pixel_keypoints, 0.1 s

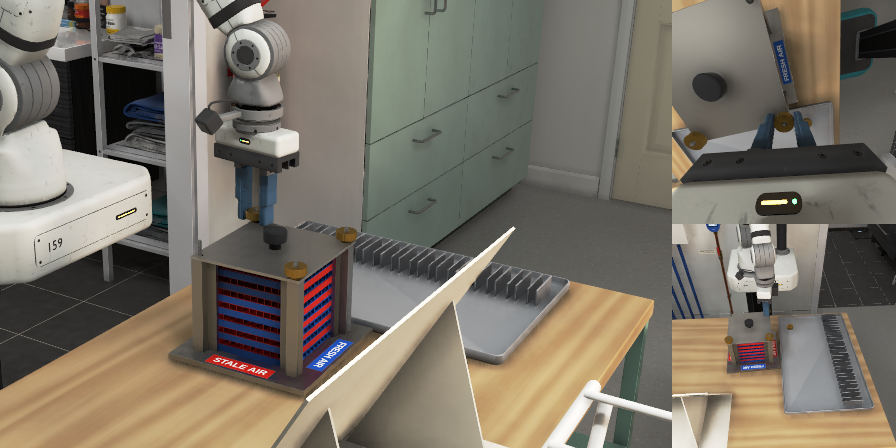R -110 -16 1419, -4 94 35, -81 -23 54, 27. Base. Camera 643, 3 -94 -35

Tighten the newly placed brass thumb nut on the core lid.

R420355501425488497414475504
